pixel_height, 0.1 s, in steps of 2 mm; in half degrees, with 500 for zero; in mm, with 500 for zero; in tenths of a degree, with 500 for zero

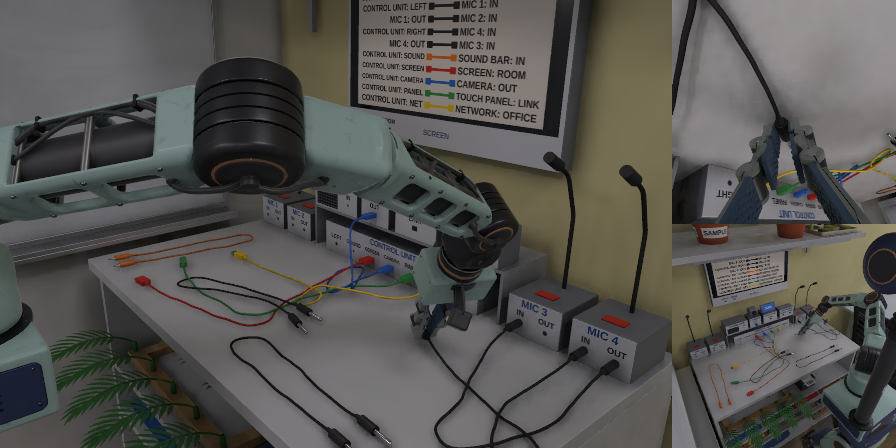R 143 453 845, -14 82 55, -97 -1 -23, 13. Base. Camera 1309, 0 32 95, 100 0 0

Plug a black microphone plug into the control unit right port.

R426308441496514501487
